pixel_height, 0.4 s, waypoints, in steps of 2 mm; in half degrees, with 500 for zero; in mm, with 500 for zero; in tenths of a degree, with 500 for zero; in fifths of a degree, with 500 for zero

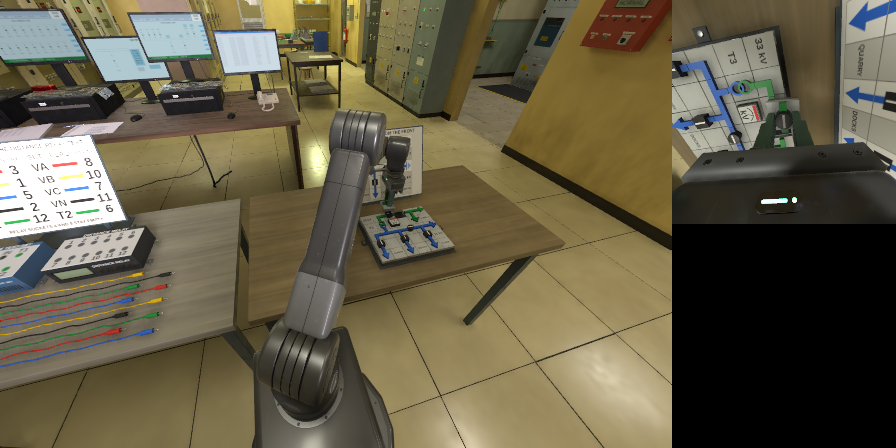R 213 574 741, 0 100 0, -16 0 99, 23. Base. Head -16 43. Camera 1469, 0 69 73, 100 0 0

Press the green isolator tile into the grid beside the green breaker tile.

R400204440501489499477 B500500500 E504498
